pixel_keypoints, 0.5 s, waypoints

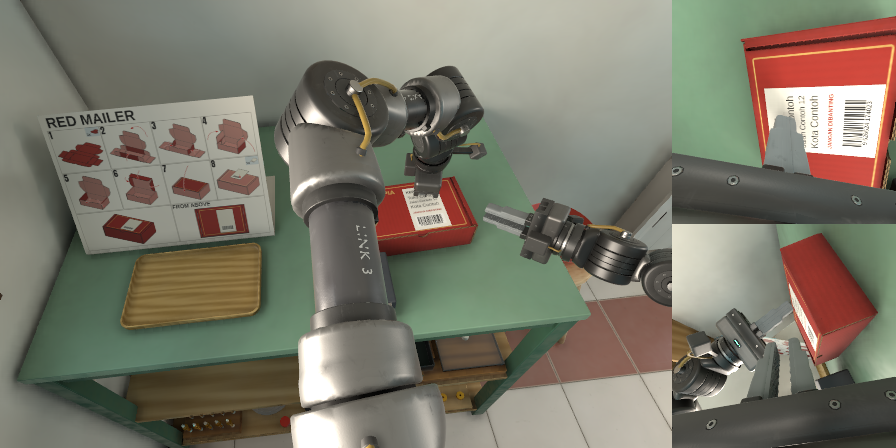R 302 -20 760, -79 -36 49, 7 74 66, 12. L 187 -76 841, 9 37 92, -15 92 -36, 0. Base. Camera 706, -4 -62 -78

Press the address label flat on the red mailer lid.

R770500483704445466695487500 L596414497588470489589455494 B500500500
